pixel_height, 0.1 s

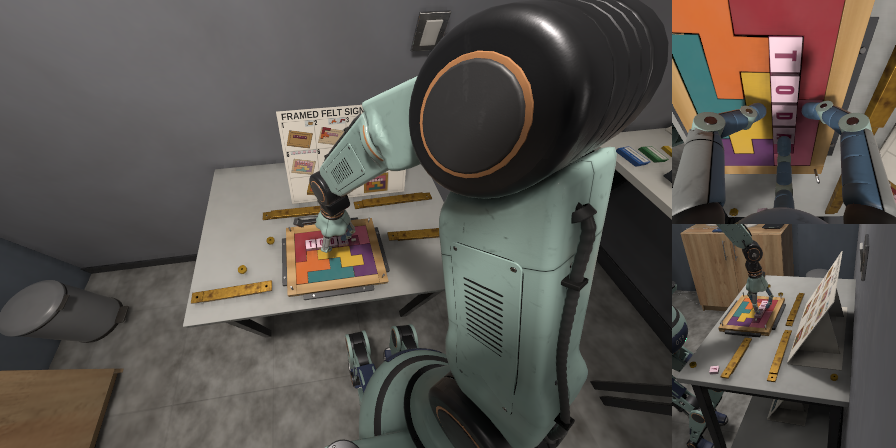R -9 607 326, 0 100 1, 36 -1 93, 48, tips 0 -32 146, 28 16 147, -27 16 147. Base. Camera 656, 0 85 53, 100 0 0

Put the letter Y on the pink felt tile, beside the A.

R333237054500500500500t500500500i500500500m500500499 B500500500
